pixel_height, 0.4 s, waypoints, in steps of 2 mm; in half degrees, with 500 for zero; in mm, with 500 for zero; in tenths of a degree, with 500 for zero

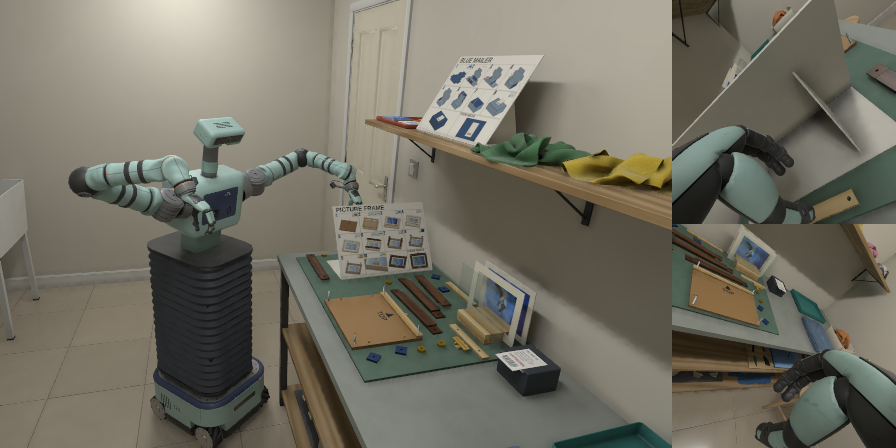R -383 481 1284, 0 100 0, 86 0 -51, 33, tips 13 17 105, 20 62 105, 6 62 105. L 116 613 1907, -1 100 0, -56 -1 83, 39, tips 13 -13 105, 20 -64 106, 5 -65 105. Base. Camera 1635, 2 33 95, 100 -5 0

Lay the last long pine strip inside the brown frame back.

R202228577500500500499t500500499m500500500 L372237457500534500495t500496500i500502500m500502500 B500500500
